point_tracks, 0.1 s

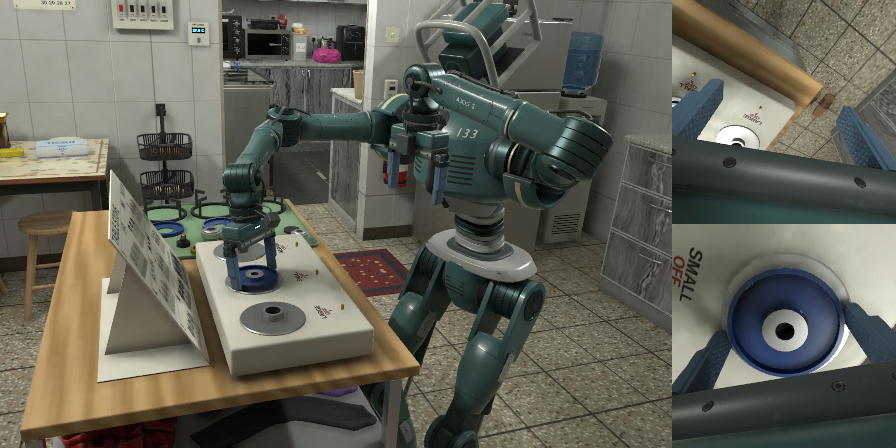R -174 105 1262, 8 95 30, -51 30 -81, 110. L 153 -67 1153, -4 94 35, 62 30 -73, 110. Base. Camera 632, 4 -94 -35
0: (246.3, 218.7, 1.227)
1: (271.8, 261.7, 1.315)
2: (233.7, 283.9, 1.210)
10: (419.0, 127.6, 1.111)
11: (438.2, 197.8, 1.106)
12: (390.5, 180.5, 1.200)
base: (0.000, 0.000, 0.000)

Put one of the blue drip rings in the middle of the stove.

0: (245.5, 214.9, 1.225)
1: (271.2, 258.0, 1.313)
2: (233.0, 280.2, 1.208)
10: (418.9, 127.7, 1.110)
11: (438.1, 197.8, 1.105)
12: (390.3, 180.5, 1.200)
